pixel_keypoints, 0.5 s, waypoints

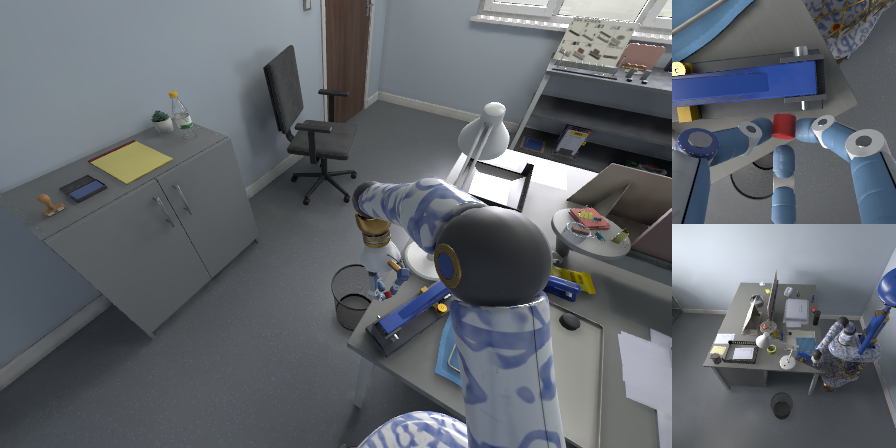R 120 163 700, 20 85 49, -98 13 17, 17, tips 0 -18 146, 15 9 146, -12 7 145. Base. Head 31 46. Camera 764, 0 -70 -72

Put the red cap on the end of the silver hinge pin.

R531558556542609558531612551t500505498i497496499m502499499
